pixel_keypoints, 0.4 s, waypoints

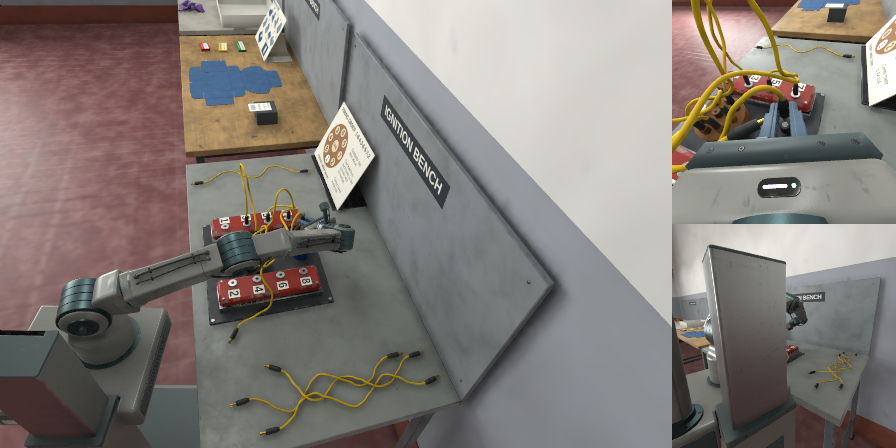R -112 -10 1430, -59 -23 77, 78 -39 48, 14. Base. Camera 1210, 9 -70 -71

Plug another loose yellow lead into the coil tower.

R486511507464500508468497504
